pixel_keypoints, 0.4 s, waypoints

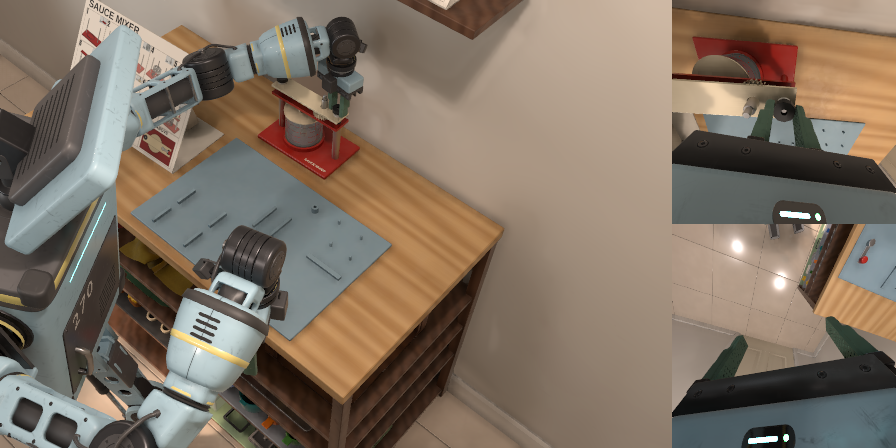R -122 175 1212, -5 63 78, 15 -76 63, 110. L 5 -283 1873, -5 63 77, 67 59 -45, 27. Base. Camera 1450, 5 -63 -77

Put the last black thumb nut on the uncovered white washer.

R420599500 L504268501506332501497319500 B500500500
